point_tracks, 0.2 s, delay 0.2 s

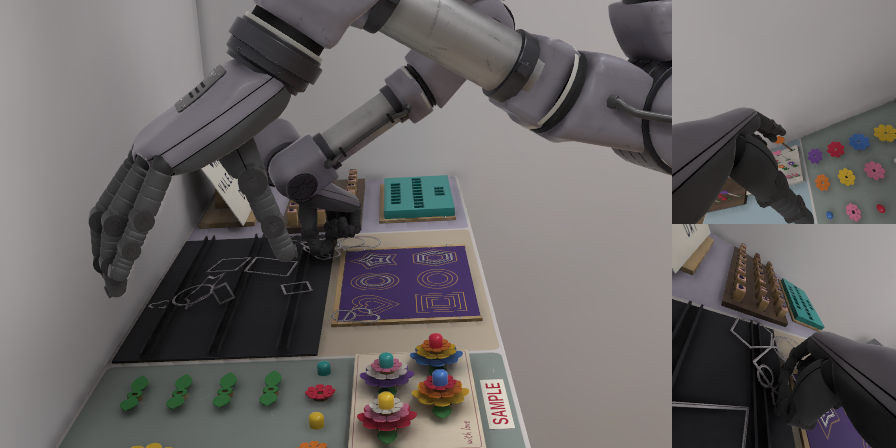R -12 47 1517, 10 95 30, 59 -30 75, 0, tips 15 39 109, 21 51 110, 5 43 69, -11 40 61, -27 38 55. L -94 23 678, 7 95 30, 97 -13 19, 96, tips 15 12 123, 26 -105 124, 5 -106 125, -16 -106 122, -40 -102 103. Base. Camera 500, -7 -95 -30
0: (319.5, 179.4, 1.481)
1: (323.5, 255.3, 1.510)
2: (331.1, 251.1, 1.525)
3: (0.015, 0.039, 0.109)
4: (0.021, 0.051, 0.110)
5: (0.005, 0.043, 0.069)
6: (-0.011, 0.040, 0.061)
7: (-0.027, 0.038, 0.055)
10: (180.6, 84.6, 0.642)
11: (281.8, 244.4, 0.689)
12: (115.8, 266.8, 0.667)
13: (0.015, 0.012, 0.123)
14: (0.026, -0.105, 0.124)
15: (0.005, -0.106, 0.125)
16: (-0.016, -0.106, 0.122)
17: (-0.040, -0.102, 0.103)
base: (0.000, 0.000, 0.000)

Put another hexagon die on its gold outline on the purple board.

0: (325.0, 157.6, 1.472)
1: (329.9, 234.7, 1.498)
2: (337.5, 230.8, 1.513)
3: (0.016, 0.044, 0.107)
4: (0.021, 0.047, 0.108)
5: (0.005, 0.044, 0.065)
6: (-0.011, 0.041, 0.058)
7: (-0.027, 0.038, 0.053)
10: (180.6, 84.6, 0.642)
11: (281.8, 244.3, 0.689)
12: (115.9, 266.7, 0.667)
